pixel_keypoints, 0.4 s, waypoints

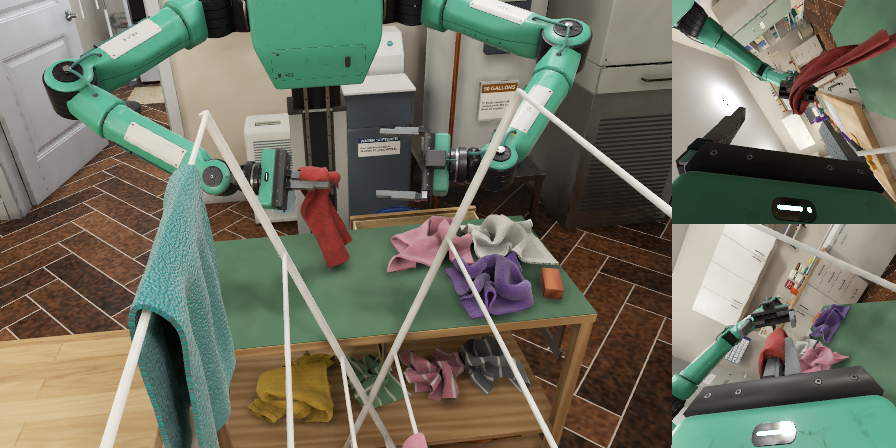R -24 -82 1035, 99 4 -14, -6 99 -13, 4. L 93 -117 1030, -99 -5 14, -7 98 -16, 110. Base. Camera 1531, -4 -85 -53

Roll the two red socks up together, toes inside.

R427432500487428500486442501 L605431487540477504544375472 B500500500
